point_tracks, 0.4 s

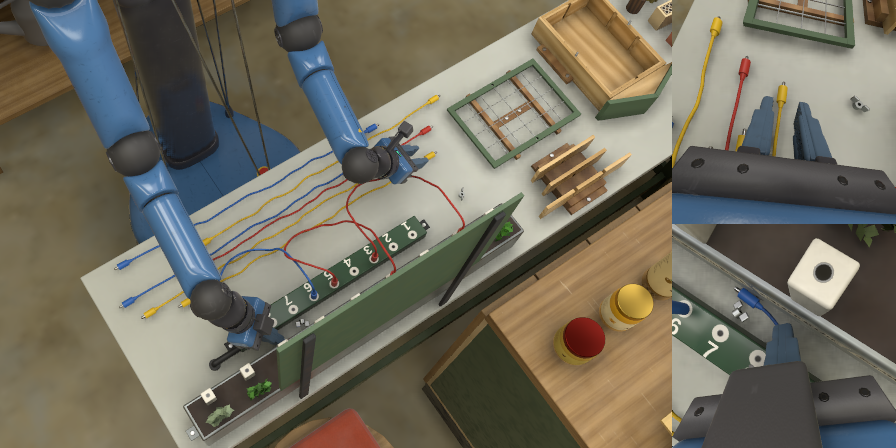R -125 237 1606, 47 44 77, -24 90 -36, 0. L 183 -151 1759, 60 -14 79, 55 78 -28, 26. Base. Camera 1620, 6 -37 -93
0: (241.5, 318.1, 1.514)
1: (275.5, 333.3, 1.609)
2: (272.9, 342.6, 1.602)
10: (386.8, 160.4, 1.665)
11: (421.7, 163.9, 1.753)
12: (409.9, 148.6, 1.766)
base: (0.000, 0.000, 0.000)

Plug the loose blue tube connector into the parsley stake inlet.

0: (240.9, 316.4, 1.512)
1: (274.9, 332.2, 1.608)
2: (272.3, 341.4, 1.601)
10: (386.3, 159.3, 1.664)
11: (421.3, 162.9, 1.752)
12: (409.5, 147.6, 1.765)
base: (-0.001, 0.000, 0.000)
